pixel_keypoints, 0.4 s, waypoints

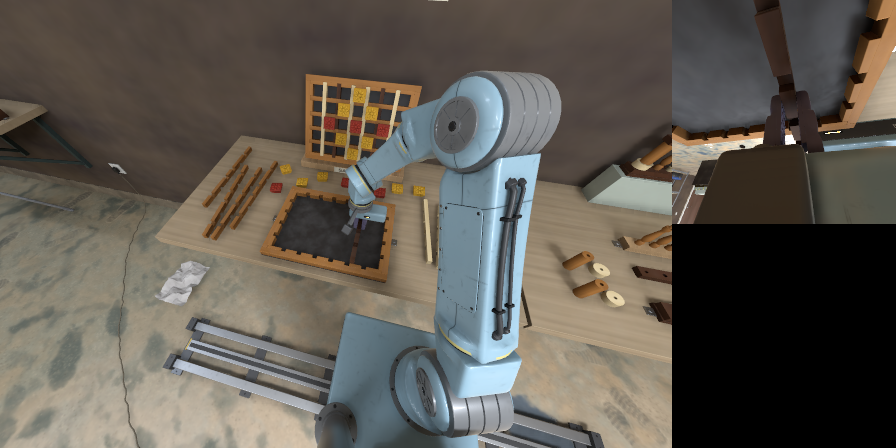R 70 1 719, -1 62 79, 97 18 -14, 13. Base. Camera 656, 0 -59 -81

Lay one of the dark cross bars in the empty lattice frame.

R519461525513499520519501522
